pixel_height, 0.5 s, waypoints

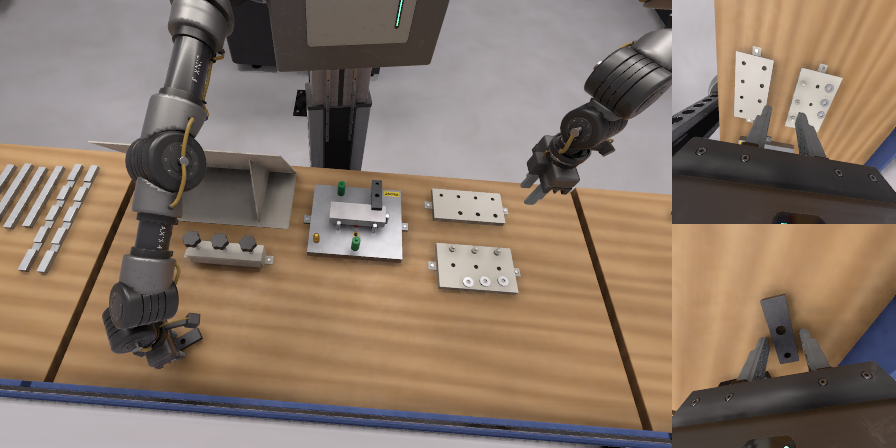R -342 841 138, 1 100 0, 52 0 -85, 44. L 452 630 435, 0 100 0, -7 0 -100, 34. Base. Camera 857, 3 88 48, 100 -3 0

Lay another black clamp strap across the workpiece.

R174344015500500500456 L529191227500500500500 B500500500
